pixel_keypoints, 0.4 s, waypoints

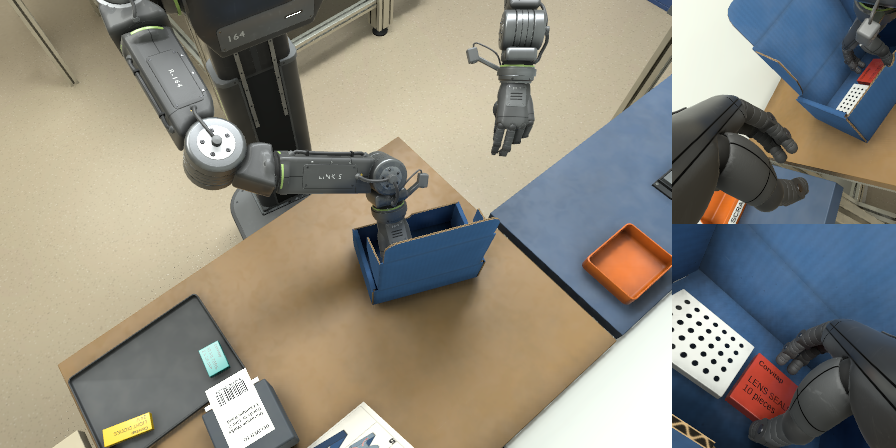R 131 71 993, 6 47 88, 26 84 -47, 54, tips 13 6 105, 20 72 105, 5 72 105, -9 35 48, -19 35 44. L 308 -153 946, 4 62 79, 10 -79 61, 22, tips 13 -22 104, 20 -57 105, 6 -57 106, -8 -34 55, -18 -33 50. Base. Camera 938, -6 -47 -88

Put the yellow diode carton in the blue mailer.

R565467430554499435573539435t499501500i499499500m500499500r501498506l501498505 L674301500659366502661391498t500500501i500500500r500500500l500500500 B500500500
